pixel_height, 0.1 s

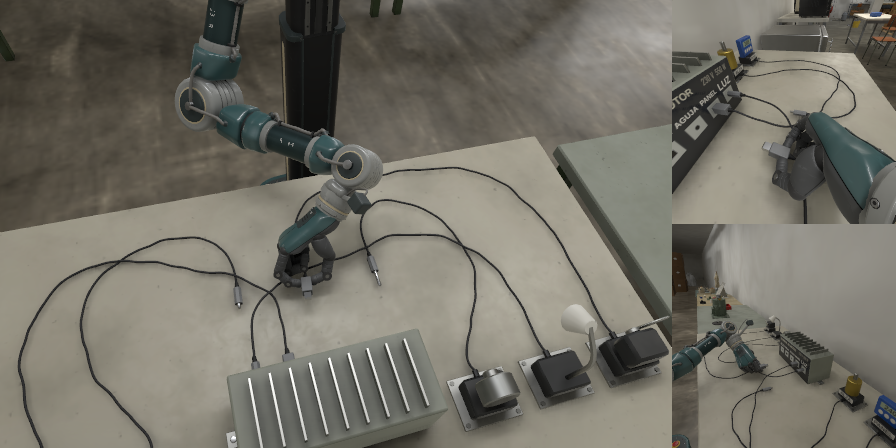R -5 784 379, 12 80 -59, -99 2 -17, 5, tips 18 32 107, 18 60 109, 7 43 68, -9 40 61, -21 40 55. Base. Camera 807, 5 84 54, 100 -6 0

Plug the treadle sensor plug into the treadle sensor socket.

R309280049486499496495t501511495i502489494m500500497r500500498l500499499 B500500500
